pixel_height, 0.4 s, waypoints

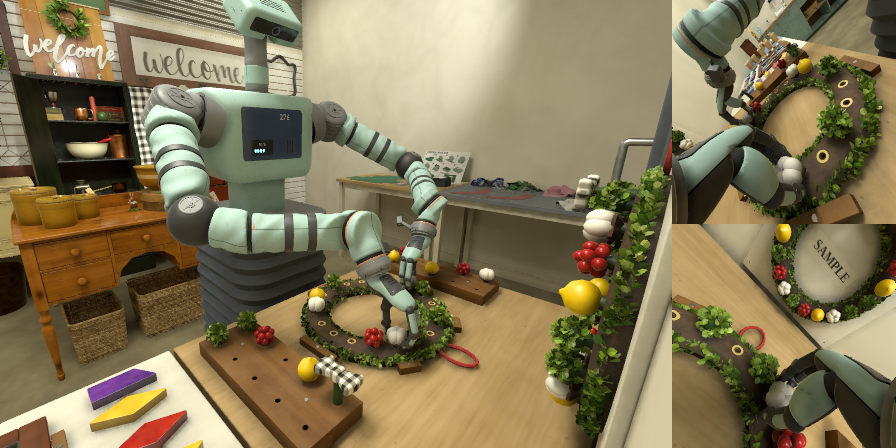R 114 351 506, 0 100 0, 65 0 -76, 29, tips 12 18 104, 18 59 105, 3 60 105. L 182 352 728, 0 100 0, 50 0 87, 29, tips 12 -18 104, 18 -60 105, 3 -59 105. Base. Camera 396, 0 27 96, 100 0 0

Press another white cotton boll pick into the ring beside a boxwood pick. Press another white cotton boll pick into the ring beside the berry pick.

R398335043500499500502t500498500i500502500m500502500 L408281042500500500502t500502500i500499500m500498500 B500500500
